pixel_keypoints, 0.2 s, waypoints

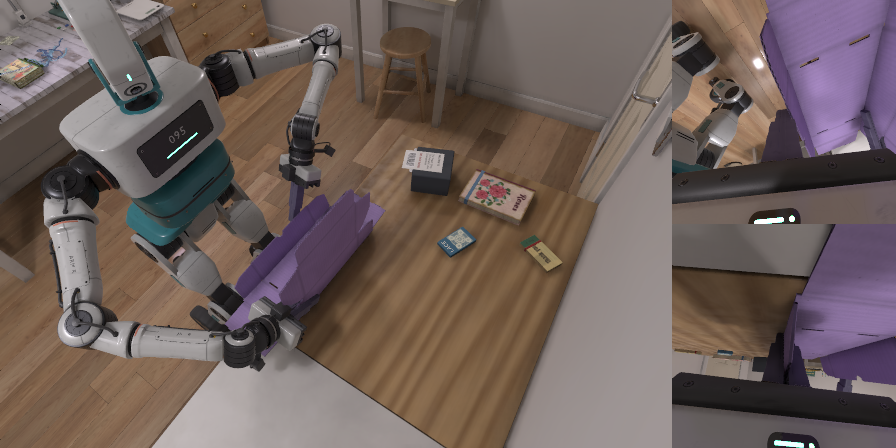R -59 189 1022, 52 -24 82, -80 -47 38, 3. L -119 -20 1136, -16 87 47, 63 45 -63, 0. Base. Camera 1728, -10 -58 -81

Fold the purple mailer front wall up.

R446640507477613509474609506 L463429502459490501455485501 B500500500
